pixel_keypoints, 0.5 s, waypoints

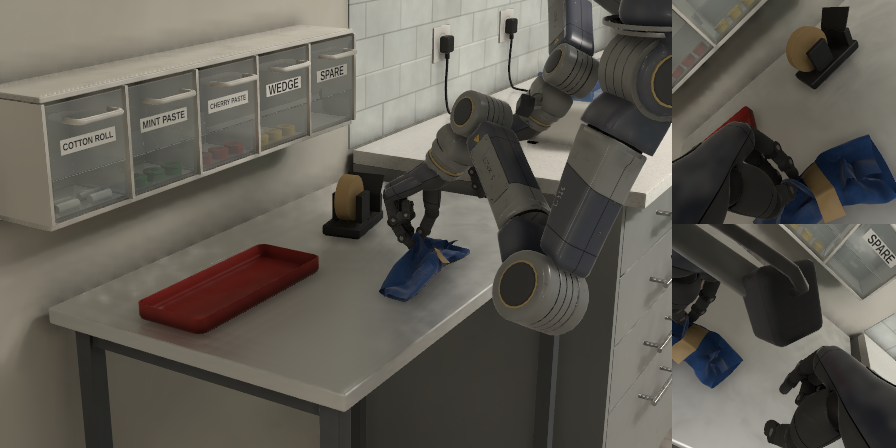R 259 -52 1688, 1 95 32, -82 -17 55, 19, tips 15 23 125, 15 71 126, 6 43 74, -10 40 66, -22 39 60. L 119 23 1601, 0 95 31, 84 16 -51, 0, tips 17 -40 123, 24 -53 125, 4 -43 124, -10 -43 56, -22 -42 51. Base. Camera 1443, -1 -95 -31

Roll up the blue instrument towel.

R659344500667454501647448499t500500500i500500499m500500500r500500500l500500500 L577401499581514499570511499t500489496i498506498m501505497r500500500l501500500 B500500500
